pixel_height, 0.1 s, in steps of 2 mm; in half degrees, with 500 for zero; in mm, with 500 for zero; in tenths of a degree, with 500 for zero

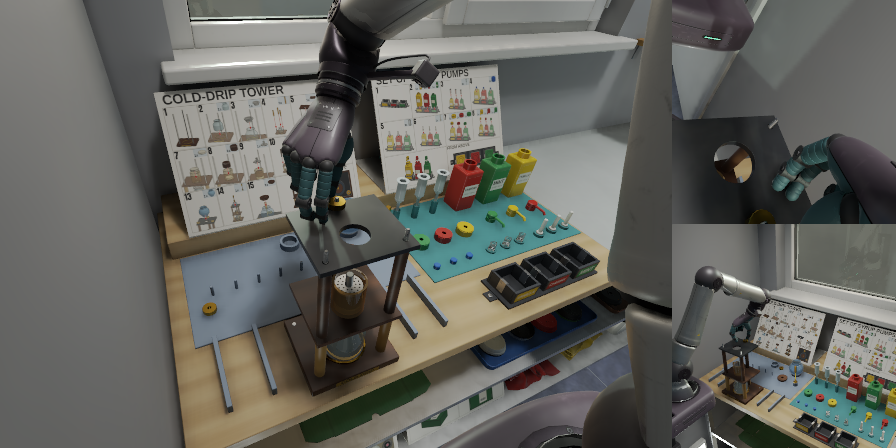R 2 295 412, 0 100 1, -40 0 -92, 37, tips 10 22 124, 24 73 125, 6 73 125, -10 40 66, -21 38 55. Base. Camera 1383, 4 63 78, 100 -6 0

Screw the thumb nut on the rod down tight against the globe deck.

R335201544500500500501t505499500i500500500m500500500r500500500l500500500
